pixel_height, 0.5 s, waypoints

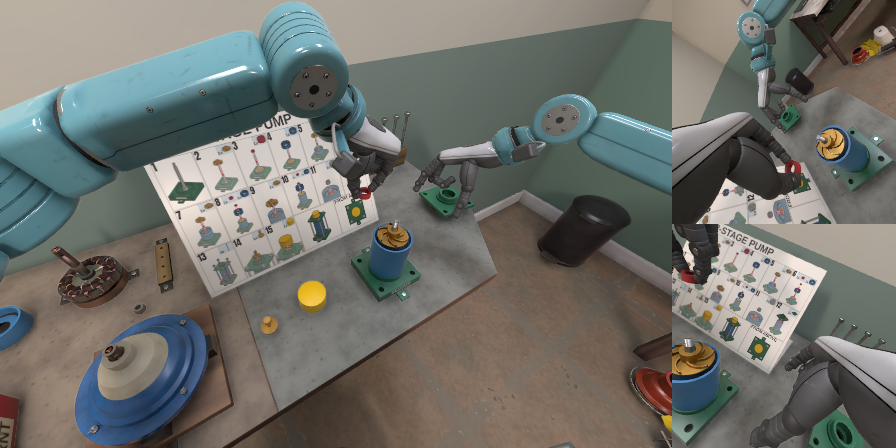R 208 341 406, -27 94 -20, -59 0 80, 60, tips 16 -4 125, 15 98 126, 6 44 74. L 47 258 331, -10 99 14, -84 0 -55, 7, tips 15 -32 124, 15 -63 125, 7 -45 63. Base. Camera 482, 0 72 70, 100 0 0

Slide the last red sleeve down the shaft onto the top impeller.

R436198141500500500501t500500500i500500500m500499500 L398207191501502499493t502487496i502512497m500500500 B500500500
